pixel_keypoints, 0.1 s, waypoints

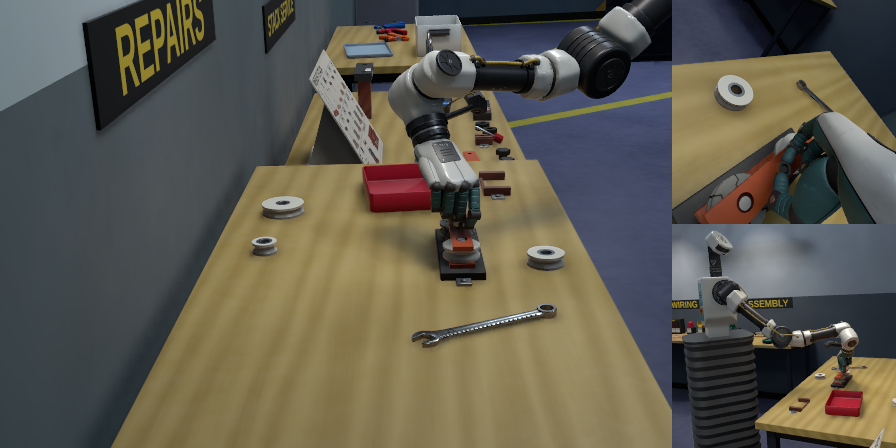R 188 7 1416, 4 95 32, 39 28 -88, 5, tips 18 32 107, 18 59 108, 7 45 63, -10 42 56, -22 42 51. Base. Camera 534, -4 -94 -33

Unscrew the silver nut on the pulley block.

R620391499616500498623506501t500508496i501491495m500500500r500501499l501499500 B500499501
